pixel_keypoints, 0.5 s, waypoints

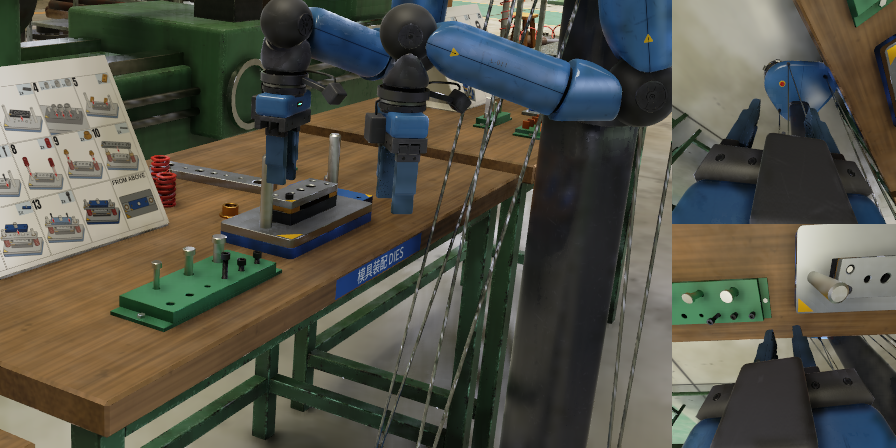R -82 -76 1492, -5 96 29, 37 -25 90, 25. L 80 -37 1370, -7 95 31, -23 -31 92, 65. Base. Camera 529, 7 -95 -30

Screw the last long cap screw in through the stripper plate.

R426320463430448464417436464 L564330500 B500500500
